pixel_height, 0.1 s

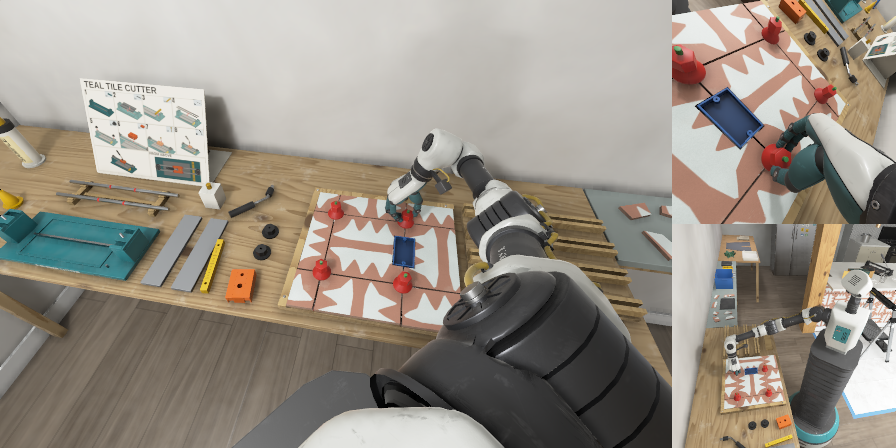R 198 656 580, 28 96 0, -96 28 -3, 25, tips 15 25 124, 23 65 125, 6 65 124, -10 43 56, -22 42 51. Base. Head -40 50. Camera 707, 0 77 64, 100 0 0

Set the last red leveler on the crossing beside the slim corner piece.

R405214050501554500485t503514497i499494499m501496499r500499500l500500500 B500500500
